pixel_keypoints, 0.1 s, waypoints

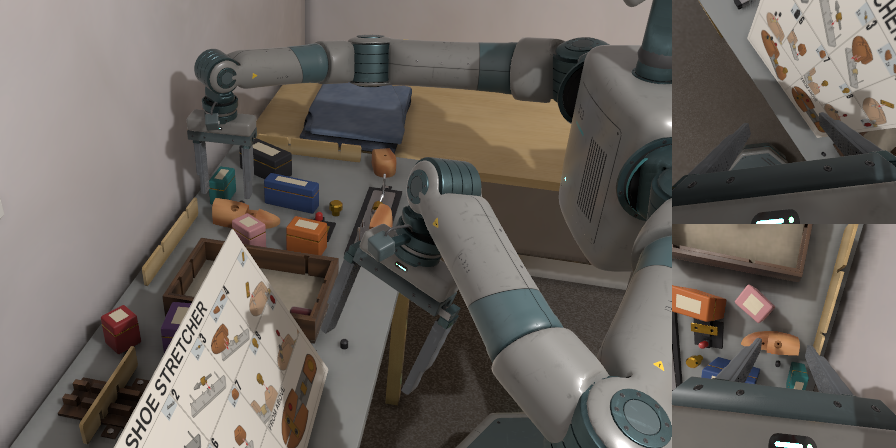R -227 -73 1571, -2 83 56, -98 -12 15, 82. L 46 172 1017, -32 82 47, -77 -51 39, 128. Base. Camera 905, 2 -83 -55

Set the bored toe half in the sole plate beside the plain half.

R388386511415467511368457510 L564584500491643500577738500 B499500500
